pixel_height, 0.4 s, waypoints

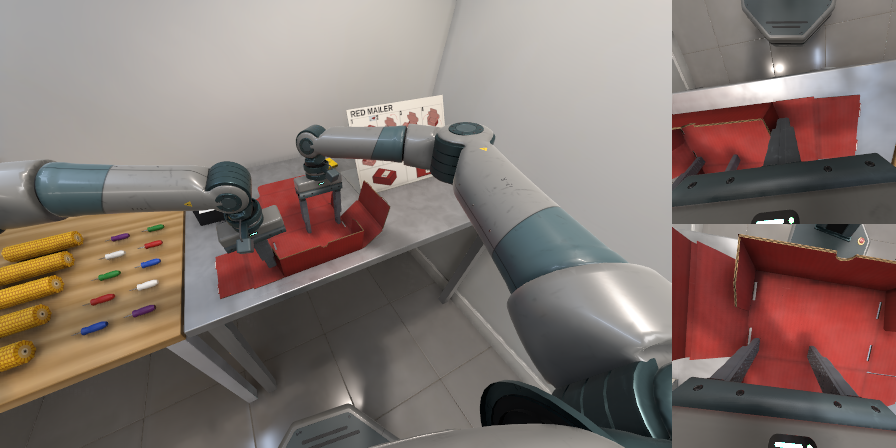R -40 516 532, 7 99 -15, -91 0 -42, 90. L -170 491 365, 6 99 13, -91 10 -41, 0. Base. Camera 532, 0 70 72, 100 0 0

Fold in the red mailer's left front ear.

R323226003499500501501 L292258019500499501500 B501500500
